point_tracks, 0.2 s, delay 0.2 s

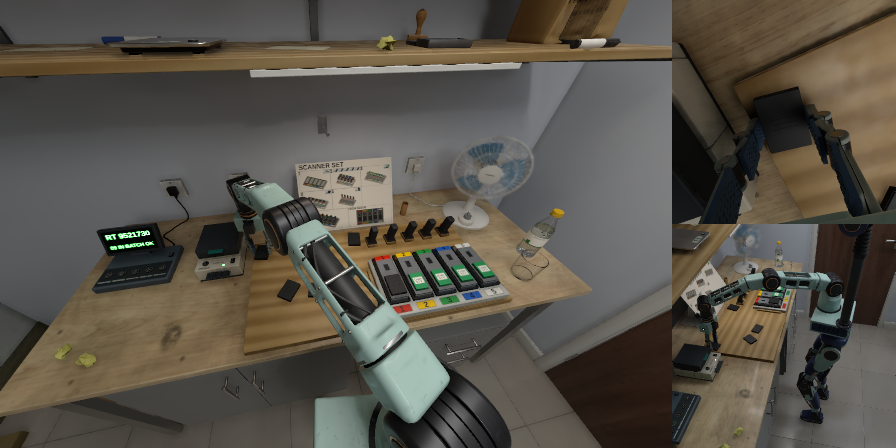R -290 98 872, 0 75 67, 100 -3 4, 49. Base. Camera 703, 0 -75 -67
0: (252.9, 225.3, 0.792)
1: (251.5, 248.4, 0.870)
2: (269.5, 247.7, 0.873)
base: (0.000, 0.000, 0.000)

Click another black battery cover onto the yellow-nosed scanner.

0: (254.1, 221.2, 0.775)
1: (254.1, 245.1, 0.854)
2: (269.5, 244.5, 0.856)
